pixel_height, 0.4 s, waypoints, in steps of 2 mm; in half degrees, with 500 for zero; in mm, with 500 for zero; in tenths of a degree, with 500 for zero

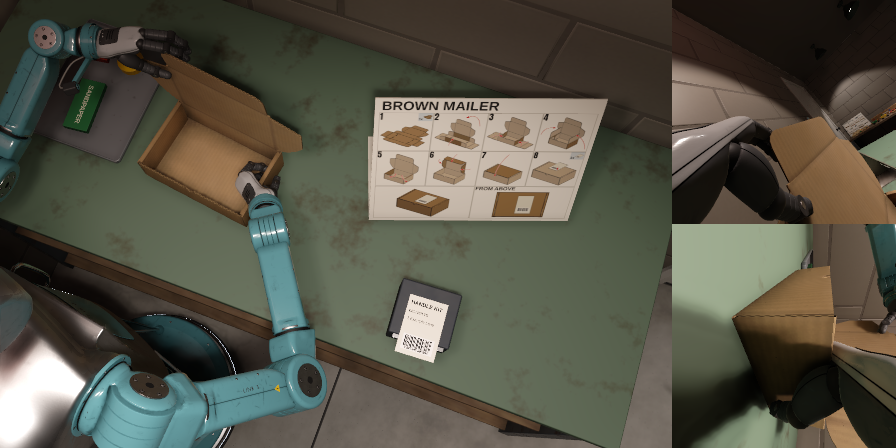R -133 1333 502, 38 72 57, -81 -4 59, 7, tips 12 35 124, 21 54 124, 4 59 124. L -298 1113 646, 79 60 -12, -61 79 -5, 63, tips 16 -8 124, 21 -85 126, 4 -86 126. Base. Camera 2173, 0 96 29, 100 0 0

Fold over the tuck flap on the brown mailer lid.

R270178417501500499493t500507498i500497499m500500500 L167076528554525485499t499500500i500500500m500500500 B500500500
